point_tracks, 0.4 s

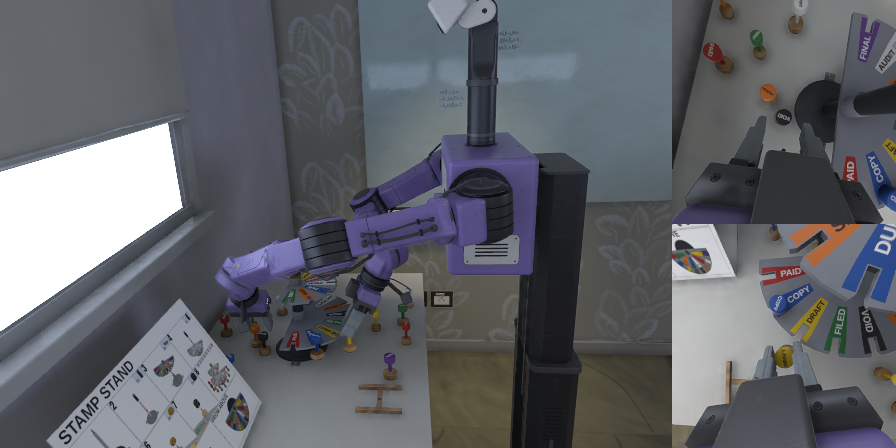R 29 245 1195, -42 87 26, -2 -30 95, 26. L -198 256 1287, 13 67 73, 99 -2 -15, 49. Base. Camera 730, -7 -95 -31
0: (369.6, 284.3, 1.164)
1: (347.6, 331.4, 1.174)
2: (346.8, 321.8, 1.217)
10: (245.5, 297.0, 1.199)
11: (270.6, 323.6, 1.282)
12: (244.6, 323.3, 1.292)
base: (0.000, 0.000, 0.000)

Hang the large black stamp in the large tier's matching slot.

0: (356.0, 284.1, 1.194)
1: (334.7, 329.0, 1.209)
2: (334.4, 321.6, 1.243)
10: (250.2, 306.2, 1.231)
11: (274.3, 332.0, 1.313)
12: (248.9, 331.7, 1.323)
